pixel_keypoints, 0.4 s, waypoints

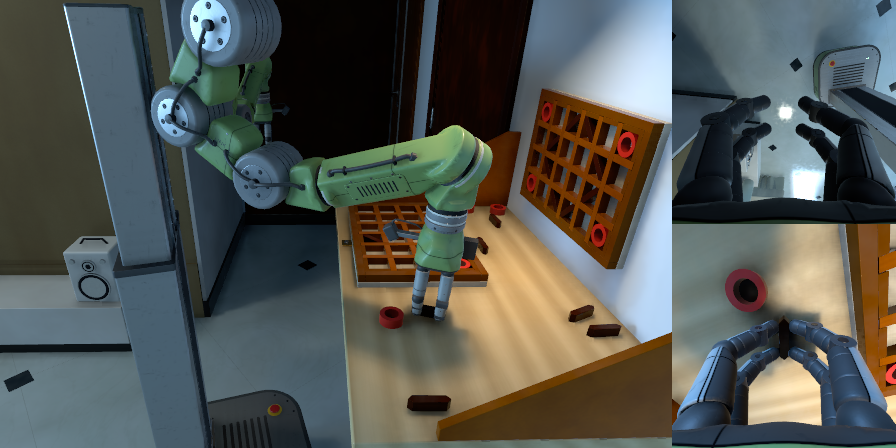R 155 135 714, -5 89 45, 30 -41 86, 10, tips 18 -13 147, 18 14 147, -18 13 147, -18 -14 147. L -240 -251 1430, -1 90 43, 11 43 -90, 30, tips 18 23 147, 18 -23 147, -18 -23 147, -18 23 147. Base. Camera 445, 1 -90 -43

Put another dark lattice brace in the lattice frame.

R603526500590625506593615494t500510496i500485494m500486494r500514494 L425331500427388503428384497t500500500i500500500m500500500r500500500 B500500500
